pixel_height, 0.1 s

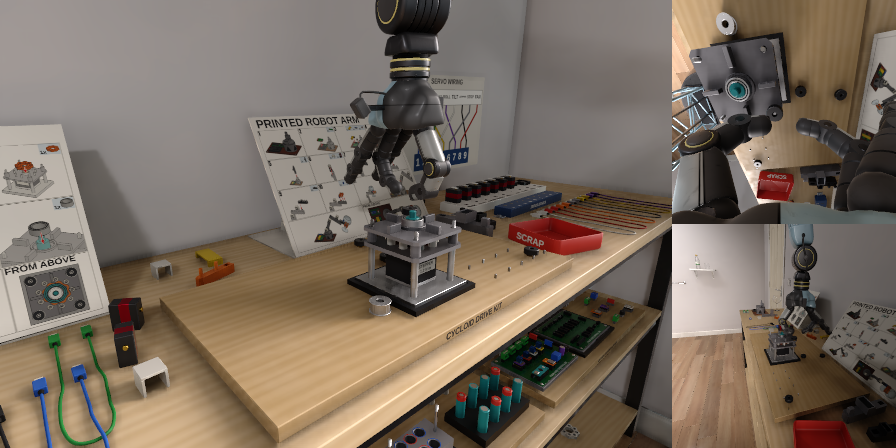R 111 145 649, 0 100 0, -48 0 88, 30, tips 0 -28 158, 30 125 157, 0 25 160, -30 125 157. Camera 293, 0 29 96, 100 1 0

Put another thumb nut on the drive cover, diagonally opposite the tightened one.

R399193148500458500501t500500500i500500500m500501500r500500500
